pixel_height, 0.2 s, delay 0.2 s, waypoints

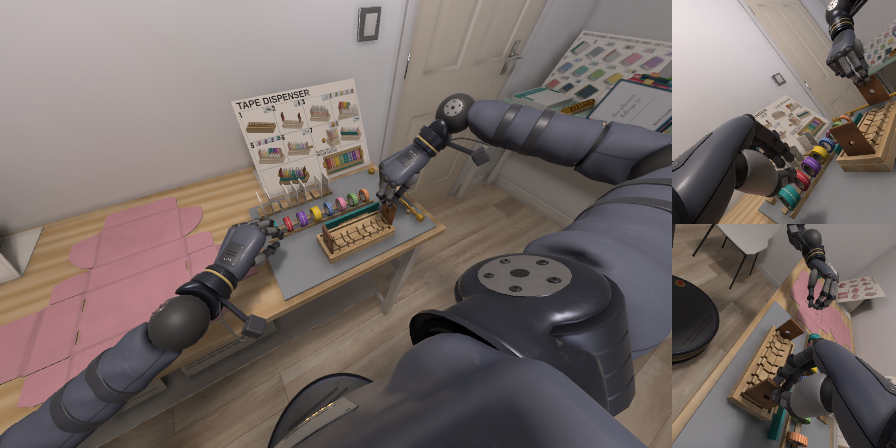R 140 384 417, -7 99 9, -88 -2 -47, 1, tips 15 39 124, 23 56 125, 6 54 125, -10 42 56, -22 42 51. L -132 395 300, 26 70 66, -24 71 -66, 5, tips 15 -36 125, 21 -57 125, 4 -57 126, -13 -58 122, -28 -59 109. Base. Head -34 49. Camera 515, 0 75 66, 100 0 0

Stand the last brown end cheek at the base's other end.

R391200129503493498499t502517493i499492497m499492496r500499500l500500500 L275239119500500501499t500500500i500500500m500501499r500499500l500500500 E500500
